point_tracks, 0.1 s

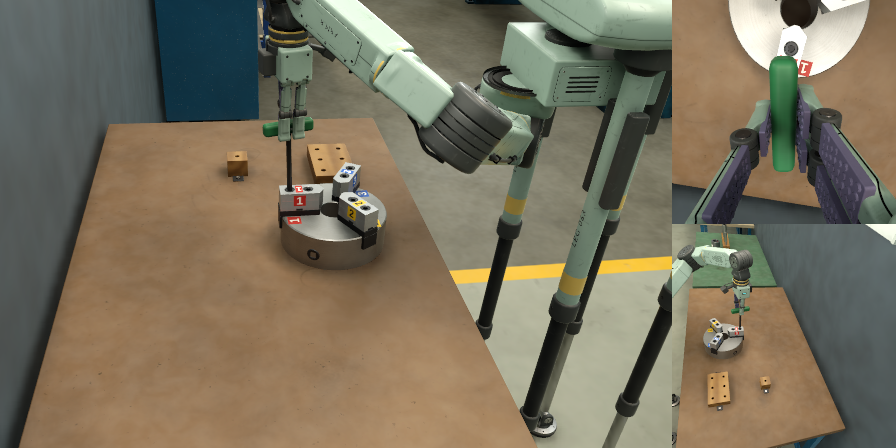R -81 -167 1113, -4 83 56, 39 52 -76, 17. Base. Camera 1544, 5 -83 -55
0: (287.5, 57.3, 1.046)
1: (283.8, 121.0, 1.127)
2: (291.1, 130.0, 1.099)
base: (0.000, 0.000, 0.000)

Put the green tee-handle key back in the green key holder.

0: (284.8, 39.4, 1.045)
1: (281.8, 106.5, 1.119)
2: (286.8, 111.0, 1.104)
